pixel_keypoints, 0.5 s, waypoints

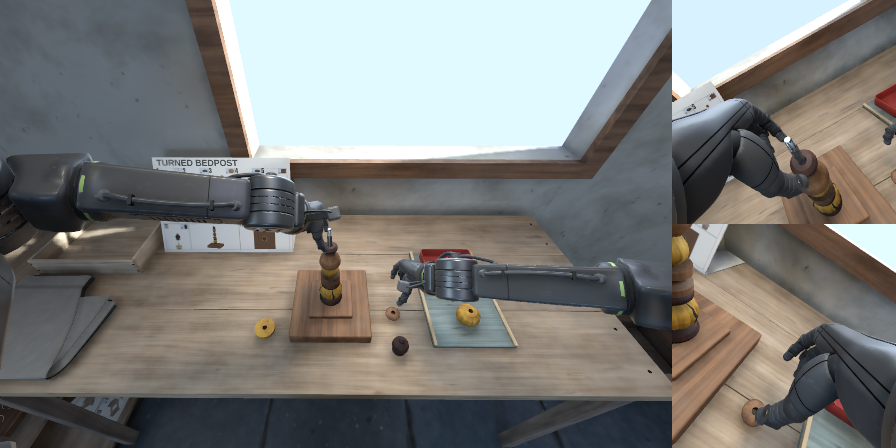R 145 154 630, -24 72 65, -5 -68 74, 41, tips 13 3 105, 13 76 105, 5 37 62, -9 34 55, -18 33 50. L -22 27 542, 31 70 65, -2 69 -72, 29, tips 13 -11 104, 12 -68 105, 5 -36 62, -9 -34 56, -18 -33 50. Base. Head 0 42. Camera 1433, 0 -74 -67

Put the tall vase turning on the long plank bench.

R581546501562613496557576505t500500499i500500500m500500500r500500501l500500500 L472468539493540542493521525t500492500i500509500m500500500r500500500l500500500 B500500500 E499500
